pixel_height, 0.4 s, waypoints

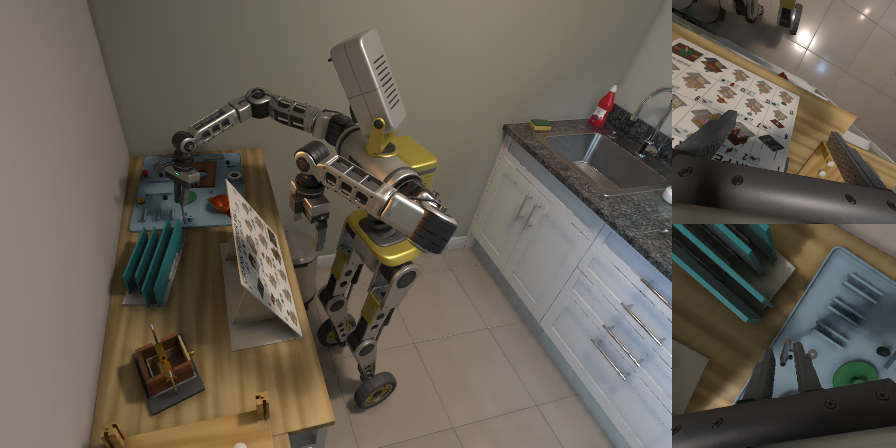R -452 935 1145, -14 97 -22, -84 0 54, 23. L -10 702 775, 0 100 0, 49 0 -87, 110. Base. Camera 1047, 5 66 75, 100 -8 0

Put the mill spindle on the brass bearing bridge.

R180202101500500500500 L307229344
